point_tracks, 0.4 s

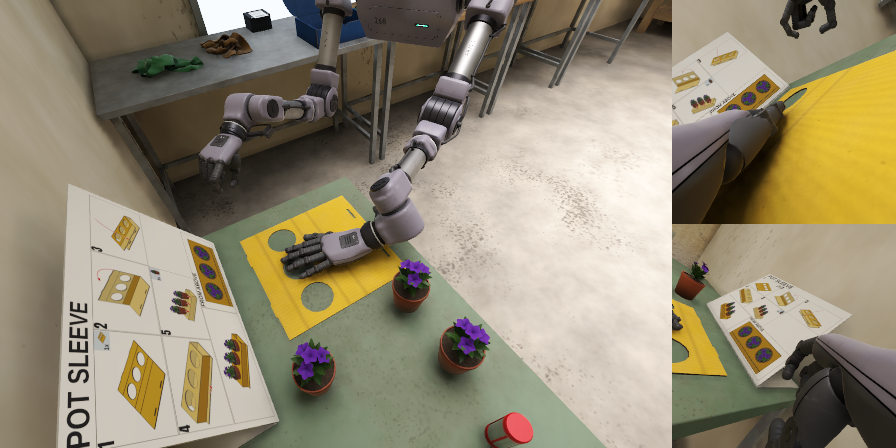R -276 -80 768, -11 93 34, -28 30 -91, 28, tips 16 17 108, 24 76 110, 5 43 74, -11 40 66, -27 37 60. L -25 98 752, -33 66 67, 93 12 35, 29, tips 55 -104 74, 30 -143 97, 5 -153 102, -20 -145 97, -44 -120 88. Base. Camera 1445, -4 -66 -75
0: (222.9, 141.1, 0.727)
1: (229.3, 188.7, 0.790)
2: (217.4, 192.7, 0.746)
3: (0.016, 0.017, 0.108)
4: (0.024, 0.076, 0.110)
5: (0.005, 0.043, 0.074)
6: (-0.011, 0.040, 0.066)
7: (-0.027, 0.037, 0.060)
10: (341.9, 231.7, 0.671)
11: (334.1, 264.2, 0.760)
12: (315.0, 262.8, 0.743)
13: (0.055, -0.104, 0.074)
14: (0.030, -0.143, 0.097)
15: (0.005, -0.153, 0.102)
16: (-0.020, -0.145, 0.097)
17: (-0.044, -0.120, 0.088)
base: (0.000, 0.000, 0.000)

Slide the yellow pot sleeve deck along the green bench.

0: (222.9, 141.2, 0.727)
1: (229.3, 188.8, 0.790)
2: (217.4, 192.8, 0.746)
3: (0.015, 0.017, 0.109)
4: (0.024, 0.077, 0.110)
5: (0.005, 0.043, 0.073)
6: (-0.011, 0.040, 0.065)
7: (-0.027, 0.038, 0.060)
10: (339.0, 232.9, 0.686)
11: (331.6, 264.1, 0.776)
12: (313.1, 262.2, 0.761)
14: (0.030, -0.144, 0.096)
16: (-0.020, -0.144, 0.097)
17: (-0.045, -0.122, 0.085)
